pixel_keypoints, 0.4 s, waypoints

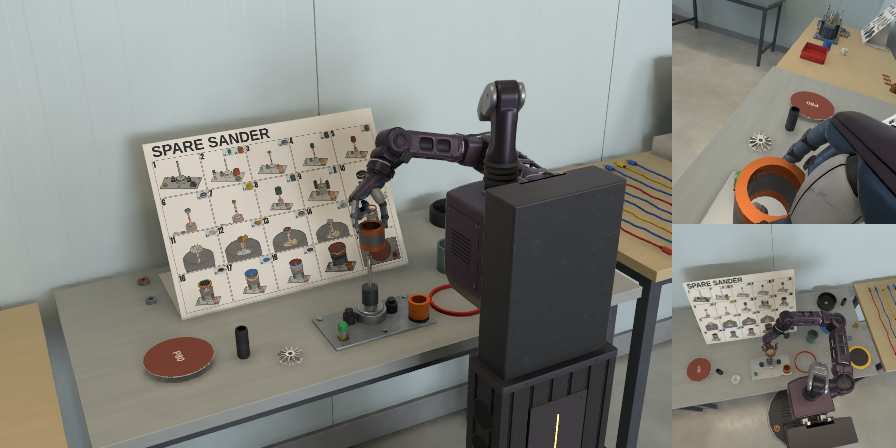R 77 4 1724, 20 98 -3, -93 19 -31, 33, tips 14 9 105, 13 71 105, 5 38 53, -8 35 47, -18 35 43. Base. Camera 952, -4 -91 -42

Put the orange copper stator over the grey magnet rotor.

R519476509539551509524557510t503528494i502471494m500500500r500500500l501499500 B500500500
